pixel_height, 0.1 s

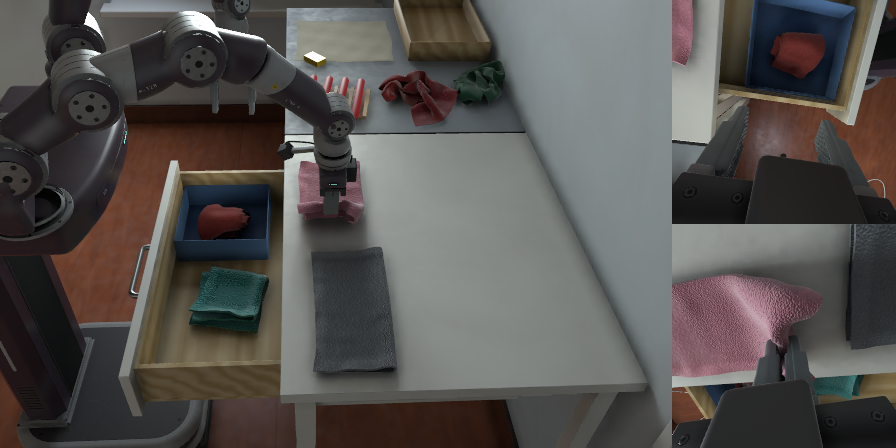R 7 810 941, -1 99 10, 5 10 -99, 8. L -211 743 1191, -3 96 -28, -100 -4 -3, 69. Base. Camera 1015, 1 67 74, 100 -2 0

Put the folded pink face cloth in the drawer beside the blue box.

R329200212500500500496 L233106273500500500500 B500500500
